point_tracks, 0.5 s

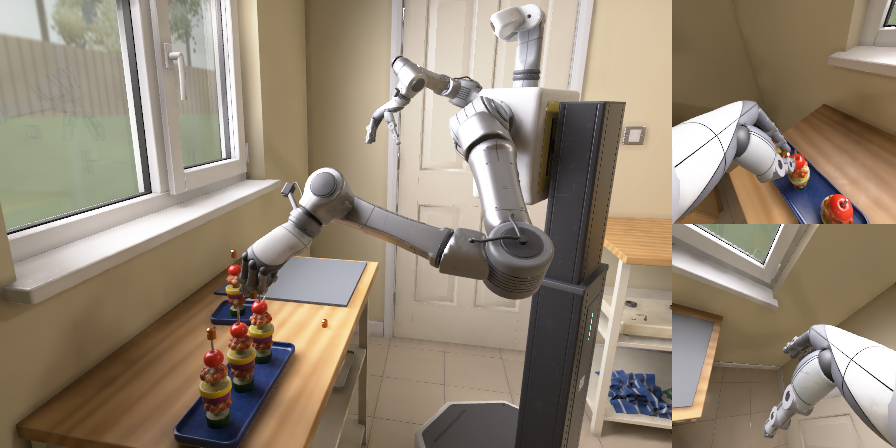R 166 -298 1540, 1 97 26, -73 -17 67, 104, tips 9 -10 133, 25 112 135, 7 113 135, -11 113 131. L -156 124 805, -34 81 47, 57 -21 79, 2, tips 16 -36 134, 18 -61 135, 7 -49 68, -11 -47 60. Base. Camera 536, -1 -97 -26
0: (382.1, 104.9, 1.510)
1: (395.7, 140.4, 1.499)
2: (368.0, 139.0, 1.582)
3: (0.009, -0.010, 0.133)
4: (0.025, 0.112, 0.135)
5: (0.007, 0.113, 0.135)
6: (-0.011, 0.113, 0.131)
10: (269.0, 238.0, 0.749)
11: (255.8, 287.3, 0.814)
12: (247.1, 291.3, 0.796)
13: (0.016, -0.036, 0.134)
14: (0.018, -0.061, 0.135)
15: (0.007, -0.049, 0.068)
16: (-0.011, -0.047, 0.060)
base: (0.000, 0.000, 0.000)

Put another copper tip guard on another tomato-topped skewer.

0: (381.8, 105.0, 1.510)
1: (395.3, 140.5, 1.500)
2: (367.7, 139.1, 1.582)
10: (269.9, 240.2, 0.748)
11: (256.5, 289.5, 0.813)
12: (248.7, 293.1, 0.797)
13: (0.017, -0.047, 0.130)
14: (0.019, -0.051, 0.132)
15: (0.007, -0.049, 0.067)
16: (-0.012, -0.046, 0.060)
base: (0.000, 0.000, 0.001)
